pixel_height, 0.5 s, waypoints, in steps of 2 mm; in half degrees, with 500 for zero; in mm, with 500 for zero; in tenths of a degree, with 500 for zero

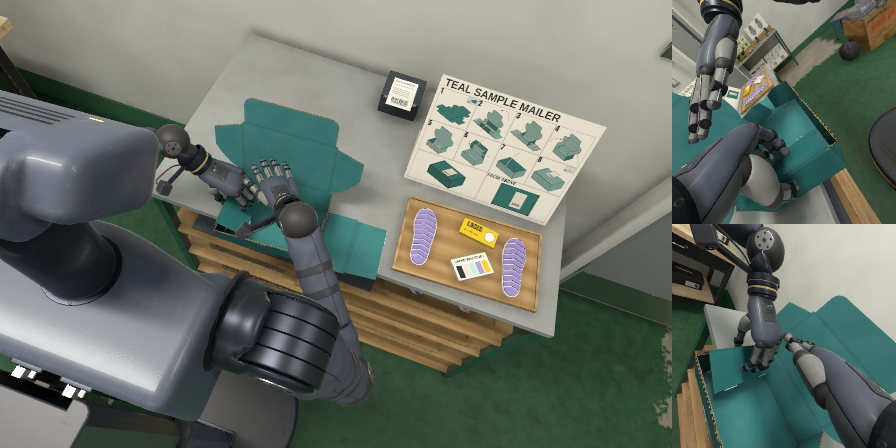R -66 892 506, -7 98 20, -36 -21 91, 28, tips 56 104 75, 27 141 100, 4 153 102, -18 145 97, -40 123 85. L -166 964 545, 8 100 1, -96 8 27, 37, tips 15 -20 124, 21 -72 125, 4 -73 125, -13 -67 122, -28 -69 109. Base. Camera 1856, 8 88 46, 100 -10 0

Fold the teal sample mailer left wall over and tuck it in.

R303210472513437513499t499500500i500503496m500500500r500501499l499500500 L232204444500500502486t500491499i500505499m501500500r500500500l500500500 B500500500
